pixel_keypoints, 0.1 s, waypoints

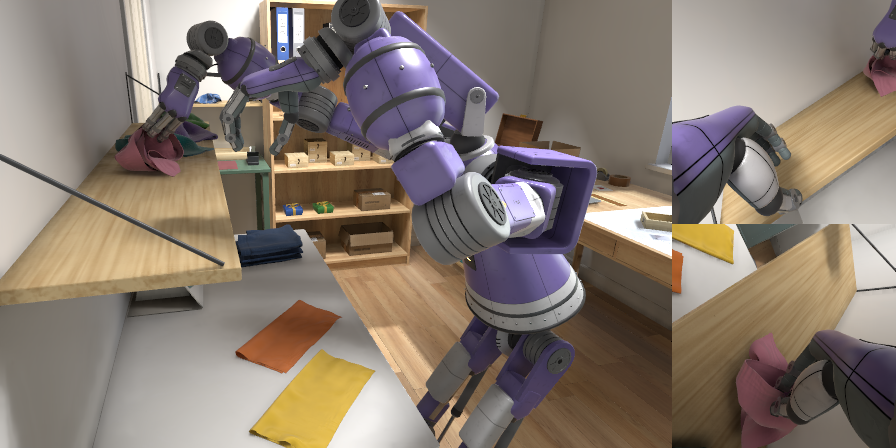R -372 -189 1005, -67 62 41, 15 65 -74, 0, tips 15 35 125, 22 50 126, 1 50 126, -13 47 122. L -117 -121 710, -25 88 41, 96 18 21, 38, tips 15 -20 124, 21 -73 125, 4 -73 125, -13 -74 122. Base. Camera 1460, 2 -94 -33

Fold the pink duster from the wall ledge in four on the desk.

R358273470333339477331343481t505539480i496477488m503489494r500501500 L448288462455410490417402489t500500500i500500500m500500500 B500500500
